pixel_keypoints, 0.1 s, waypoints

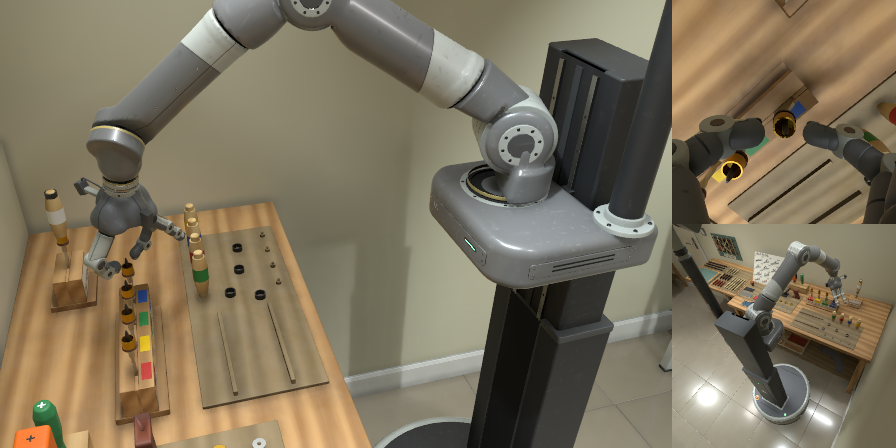R -401 74 1206, -16 78 61, 48 -48 74, 32, tips 0 -28 158, 30 119 162, 0 26 161, -30 121 160. Base. Camera 1721, 1 -84 -54

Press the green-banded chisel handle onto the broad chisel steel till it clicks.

R297458498288544497309522500t500499500i500504496m500500500r500503497 B500500500
